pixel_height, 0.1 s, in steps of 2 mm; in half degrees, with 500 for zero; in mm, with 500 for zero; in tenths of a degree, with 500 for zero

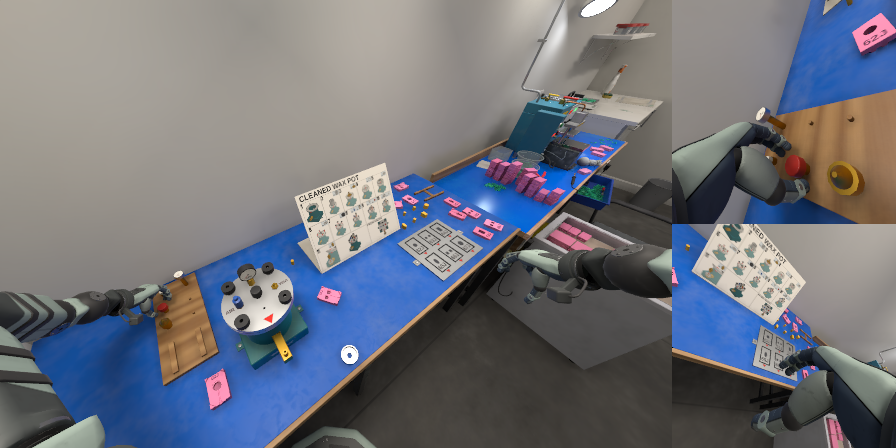R 394 424 275, 1 100 0, -9 0 100, 65, tips 13 1 105, 20 78 106, 6 78 106, -8 34 56. L -542 655 342, 0 100 0, -8 0 -100, 41, tips 12 -13 104, 20 -66 105, 5 -67 105, -8 -34 55. Base. Camera 1502, 0 67 74, 100 0 0

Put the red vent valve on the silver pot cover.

R515282539500500500501t500500500i500500500m500500500r500500499 L161306420500500500501t500500500i500500500m500500500r500500500 B500500500
